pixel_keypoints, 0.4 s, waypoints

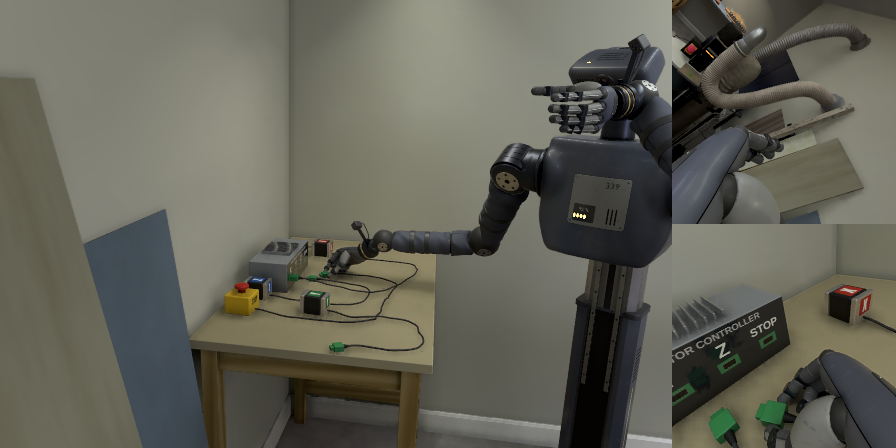R -26 162 1844, -68 73 -9, -36 -23 90, 12, tips 16 28 125, 15 66 126, 7 44 74, -10 40 66, -22 39 60. L 358 -216 936, -100 -6 5, 7 -37 93, 96, tips 15 12 123, 21 -106 124, 4 -106 125, -13 -107 122, -28 -104 102. Base. Camera 614, 2 -97 -24

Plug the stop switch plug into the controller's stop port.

R515533500492573503491571497t501518494i502481493m500500497r500500497l501500497 L781313500 B500500500
